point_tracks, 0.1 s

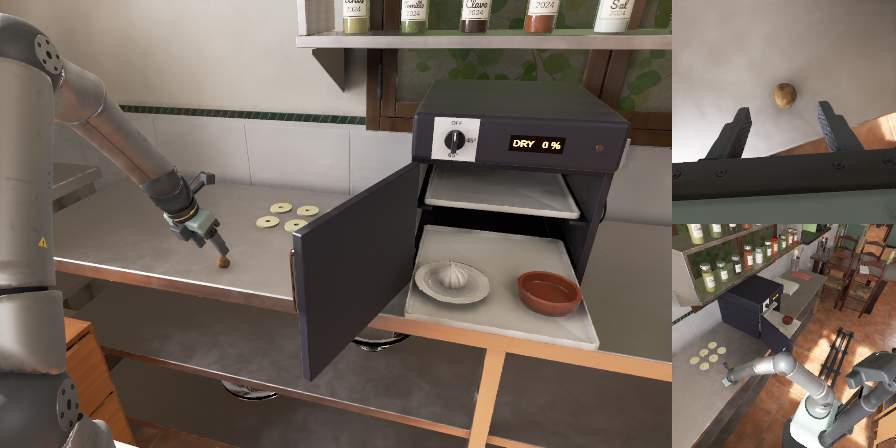R -293 52 994, 24 64 73, 85 22 -47, 67. Base. Camera 570, -2 -89 -46
0: (185.1, 211.8, 0.906)
1: (197.8, 240.7, 1.015)
2: (224.1, 249.8, 0.974)
base: (0.000, 0.000, 0.000)

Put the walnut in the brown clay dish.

0: (191.1, 219.6, 0.925)
1: (202.9, 247.1, 1.033)
2: (228.9, 256.4, 0.992)
